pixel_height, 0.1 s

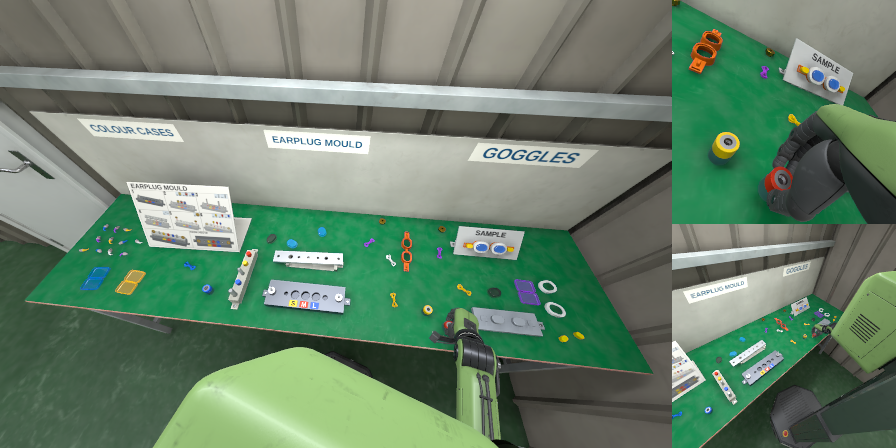R 364 773 155, 4 100 5, 55 -7 83, 21, tips 15 29 124, 23 65 125, 6 65 125, -10 40 60. Base. Camera 832, 0 81 58, 100 0 0

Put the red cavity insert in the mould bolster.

R451320089512493492485t501514496i499493497m499493498r500500498
